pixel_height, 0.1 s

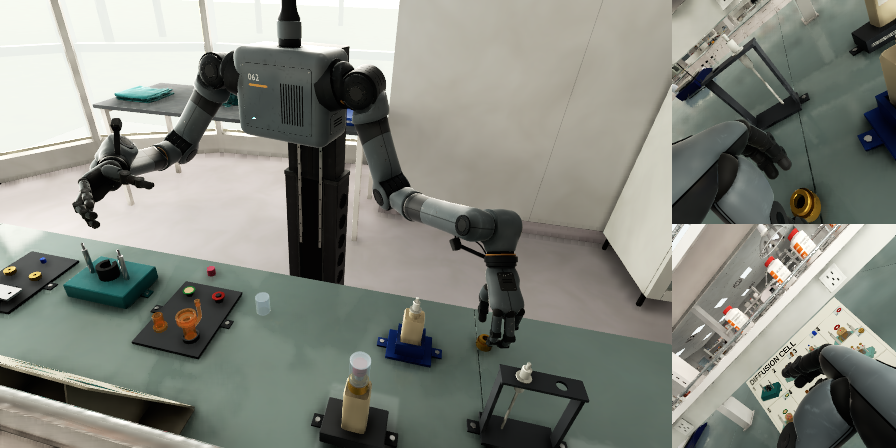R -420 364 681, 81 13 -58, -59 6 -81, 96, tips 17 -13 122, 29 106 124, 6 107 125, -18 107 121. L 346 614 588, 0 100 1, -5 -1 100, 52, tips 17 -13 123, 27 -80 124, 6 -82 124, -13 -40 67. Camera 669, 1 52 85, 100 -3 0

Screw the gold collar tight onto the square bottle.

R119195305 L485335031499500499496t500497500i500501500m500502500r500499500
